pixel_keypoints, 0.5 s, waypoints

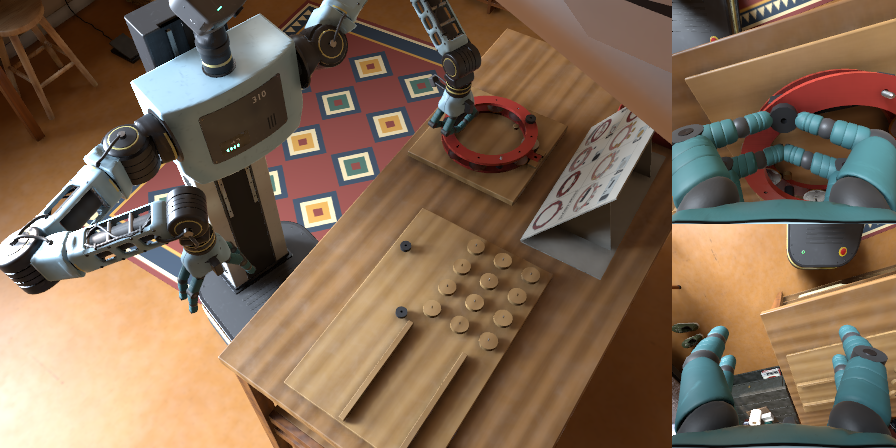R -228 110 1217, 7 58 81, 78 -54 32, 112, tips 19 -66 131, 19 66 131, -19 66 131, -19 -66 131. L 300 -242 1623, 6 58 81, 78 -54 33, 18, tips 19 17 107, 19 -18 108, -19 -5 107, -19 5 107. Base. Camera 1248, -7 -58 -81

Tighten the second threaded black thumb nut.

R366532500352613500409555500t500500500r500500500 L617307499617357496610361501t500489492i500517487m500514486r500486487 B500500500
